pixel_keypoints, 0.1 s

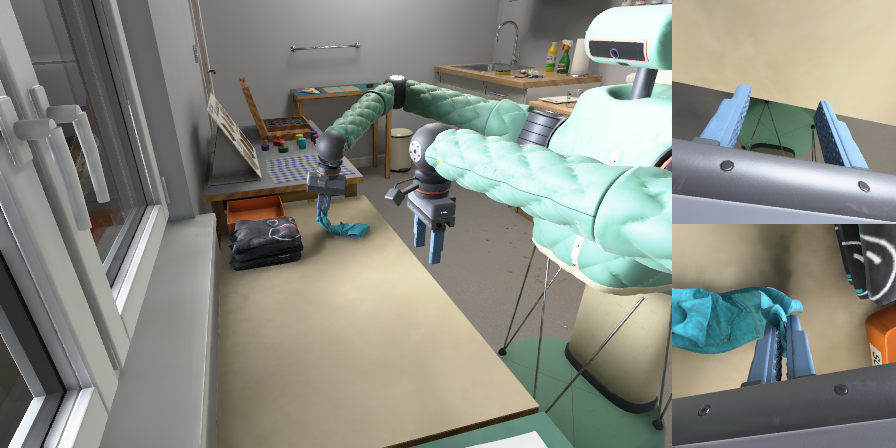R -42 -32 1210, -15 89 44, -99 -9 -15, 6. L 184 50 814, 3 89 45, -24 -43 87, 60. Base. Camera 577, -4 -89 -45

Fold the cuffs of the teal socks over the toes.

R497423498495480499483477498 L593454500 B500500500
